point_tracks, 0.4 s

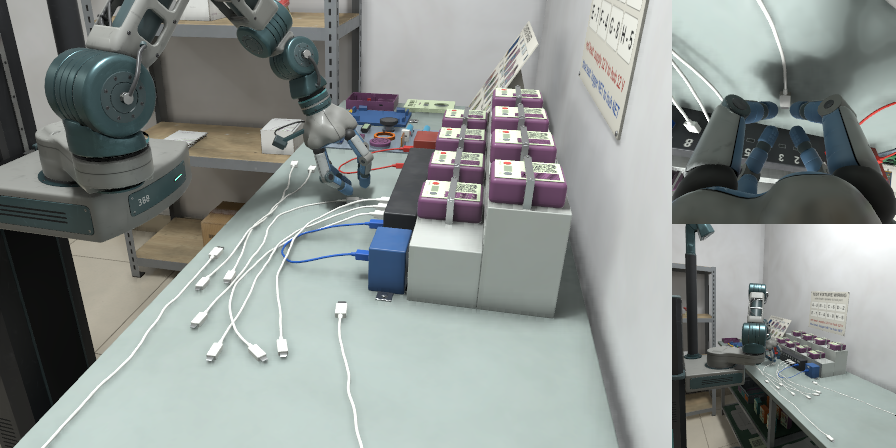R 36 -86 1164, 43 83 35, 60 -56 58, 30, tips 0 -24 157, 24 0 157, 0 25 157, -25 0 158. Base. Camera 1276, -1 -90 -44
0: (326.5, 126.1, 1.121)
1: (345.6, 186.3, 1.150)
2: (360.1, 173.4, 1.178)
3: (0.000, -0.024, 0.157)
4: (0.024, 0.000, 0.157)
5: (0.000, 0.025, 0.157)
6: (-0.025, 0.000, 0.158)
base: (0.000, 0.000, 0.000)

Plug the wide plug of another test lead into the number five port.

0: (326.4, 134.8, 1.130)
1: (345.6, 194.4, 1.157)
2: (360.0, 181.5, 1.186)
5: (0.000, 0.025, 0.158)
6: (-0.024, 0.000, 0.158)
base: (0.000, 0.000, -0.001)
